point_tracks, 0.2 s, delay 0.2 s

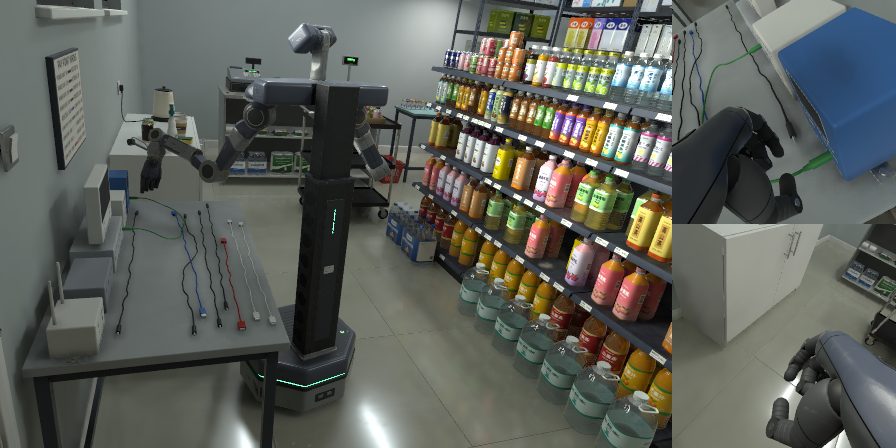R -98 -345 2440, -39 91 17, -53 -37 77, 10, tips 17 29 106, 17 65 108, 6 43 74, -10 40 66, -21 39 60. L -787 -129 1963, -33 88 33, -24 -41 88, 10, tips 18 -29 106, 17 -65 108, 6 -43 74, -10 -40 66, -22 -39 59. Base. Camera 752, 10 -92 -37
0: (324.7, 132.5, 2.420)
1: (317.2, 155.5, 2.429)
2: (314.2, 154.0, 2.451)
3: (0.017, 0.029, 0.106)
4: (0.017, 0.065, 0.108)
5: (0.006, 0.043, 0.074)
6: (-0.010, 0.040, 0.066)
7: (-0.021, 0.039, 0.060)
10: (147.7, 163.9, 1.924)
11: (142.0, 189.9, 1.976)
12: (141.2, 192.5, 1.950)
13: (0.018, -0.029, 0.106)
14: (0.017, -0.065, 0.108)
15: (0.006, -0.043, 0.074)
16: (-0.010, -0.040, 0.066)
17: (-0.022, -0.039, 0.059)
base: (0.000, 0.000, 0.000)

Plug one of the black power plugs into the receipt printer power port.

0: (324.9, 132.5, 2.420)
1: (317.3, 155.5, 2.428)
2: (314.4, 154.0, 2.451)
3: (0.018, 0.029, 0.107)
5: (0.006, 0.044, 0.074)
10: (153.7, 169.5, 1.898)
11: (143.5, 194.8, 1.942)
12: (143.0, 197.5, 1.915)
13: (0.018, -0.028, 0.106)
14: (0.017, -0.066, 0.108)
15: (0.006, -0.044, 0.074)
16: (-0.010, -0.040, 0.065)
17: (-0.021, -0.039, 0.059)
